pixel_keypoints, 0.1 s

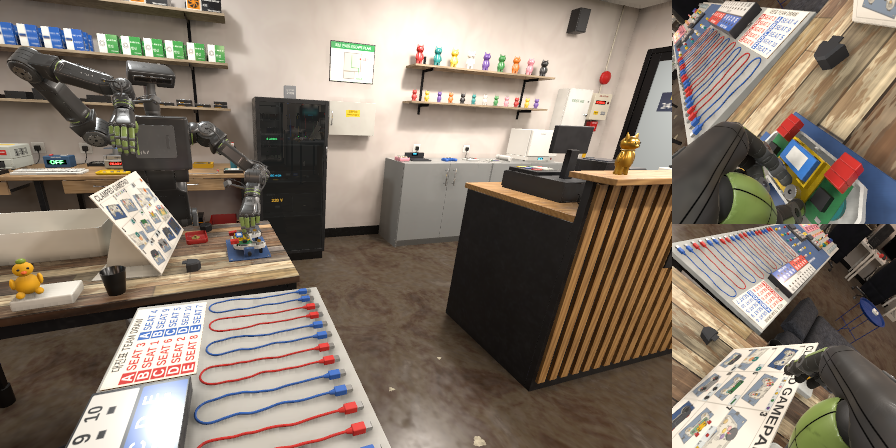R -715 -264 1106, -4 95 32, 41 31 -86, 96, tips 15 -12 123, 21 106 124, 4 106 125, -13 107 122, -28 104 102. L -348 31 1226, -4 94 33, -5 -34 94, 6, tips 17 -32 124, 16 -62 124, 6 -44 72, -9 -40 64, -22 -39 57. Base. Camera 1244, 4 -95 -32

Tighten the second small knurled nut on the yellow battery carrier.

R292333500300385500295390500 L410466503411508506413513499t498501500i499499501m500500502r499500502l501500502 B500500500
